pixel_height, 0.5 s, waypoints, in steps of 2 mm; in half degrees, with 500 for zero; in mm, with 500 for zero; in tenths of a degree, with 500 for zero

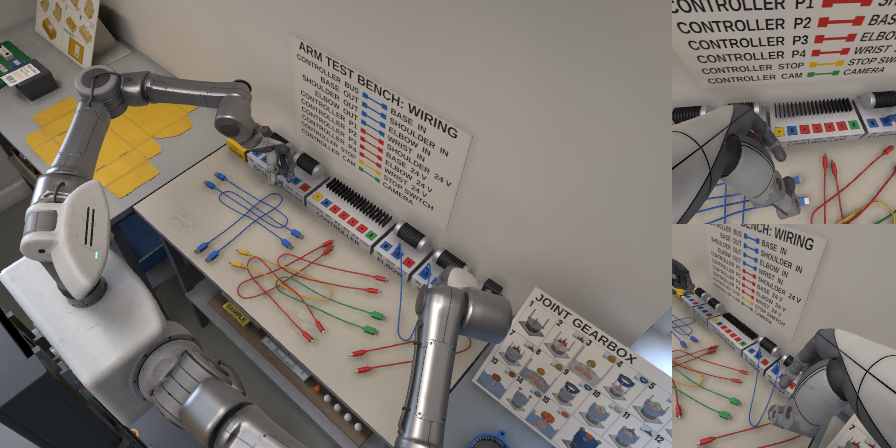R 193 935 524, -32 94 12, 36 0 93, 13, tips 15 30 134, 16 71 135, 7 47 80, -11 43 71. L -134 1049 941, 22 82 -53, -48 -38 -79, 11, tips 16 -31 123, 18 -70 124, 6 -47 80, -11 -44 71. Base. Camera 2058, 0 79 61, 100 0 0

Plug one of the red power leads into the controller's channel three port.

R430300561500500500501t500500500i500500500m500500500r500501500 L332240470525467503499t500500500i500500500m500500500r500500500 B500500500
